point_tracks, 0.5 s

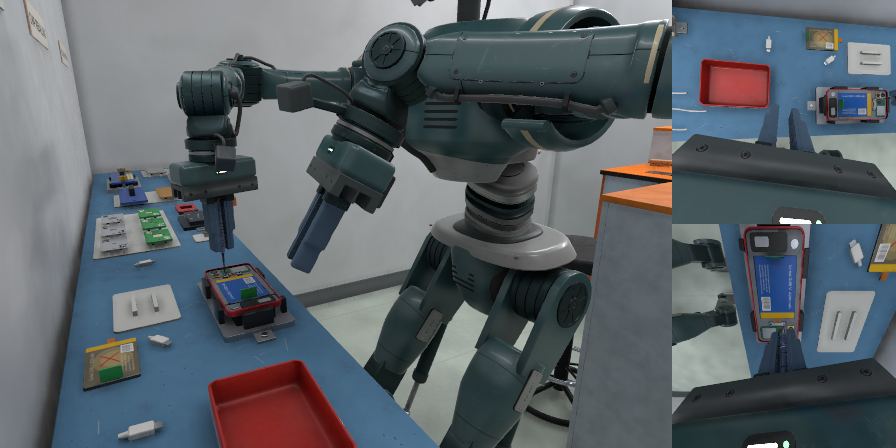R -169 26 655, 3 96 28, -77 20 -60, 9. L -34 31 451, -47 87 13, -25 -28 93, 16. Base. Camera 290, -2 -96 -28
0: (212.0, 159.4, 0.620)
1: (229.5, 238.3, 0.663)
2: (211.4, 242.7, 0.646)
10: (357.4, 148.0, 0.435)
11: (298.6, 247.9, 0.467)
12: (304.8, 259.8, 0.434)
base: (0.000, 0.000, 0.000)

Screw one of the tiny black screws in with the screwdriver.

0: (212.6, 159.4, 0.621)
1: (221.3, 238.5, 0.664)
2: (220.5, 242.6, 0.645)
10: (357.3, 148.0, 0.435)
11: (298.5, 247.9, 0.467)
12: (304.8, 259.8, 0.434)
